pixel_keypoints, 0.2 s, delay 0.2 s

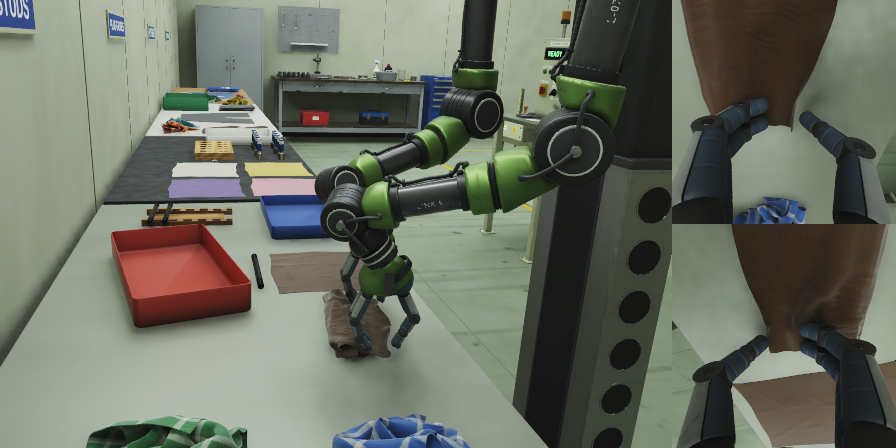R 65 142 1188, -4 96 29, -100 -2 -8, 34, tips 0 -26 145, 12 25 147, -12 25 147. L 78 197 1006, -4 96 28, 100 2 8, 34, tips 0 26 145, 12 -25 147, -12 -25 146. Base. Camera 1316, 4 -96 -29

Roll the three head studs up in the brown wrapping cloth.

R534522501545606501516606501t500500500i500501500m500500500 L548575500561673500527673500t500500500i500500500m500500500 B500500500
